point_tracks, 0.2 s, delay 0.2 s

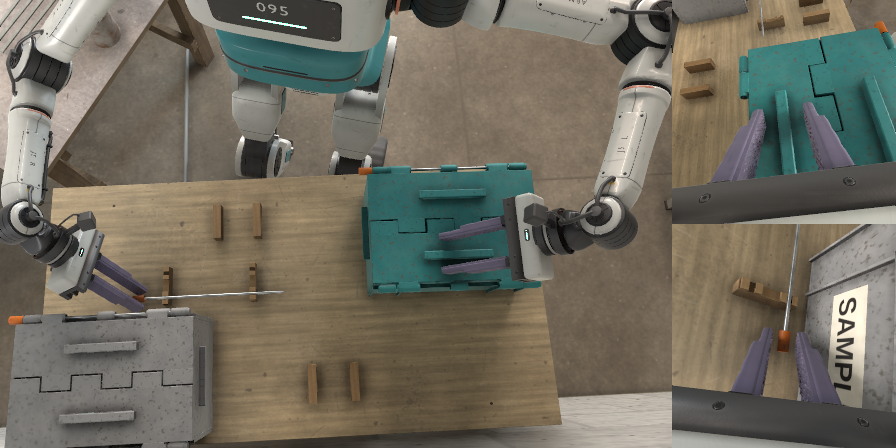R -387 143 1038, 51 56 65, 4 74 -67, 28. L 195 50 918, -71 20 68, -3 -97 25, 46. Base. Camera 1074, 0 -24 -97
0: (85.5, 265.1, 0.960)
1: (138.3, 286.5, 1.054)
2: (133.2, 307.1, 1.022)
10: (513.9, 239.7, 0.837)
11: (447.0, 233.2, 0.926)
12: (450.3, 271.2, 0.910)
base: (0.000, 0.000, 0.000)

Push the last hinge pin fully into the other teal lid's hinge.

0: (85.7, 265.1, 0.960)
1: (137.0, 292.4, 1.045)
2: (134.9, 301.0, 1.031)
10: (514.0, 239.2, 0.837)
11: (448.2, 246.0, 0.920)
12: (449.2, 257.4, 0.915)
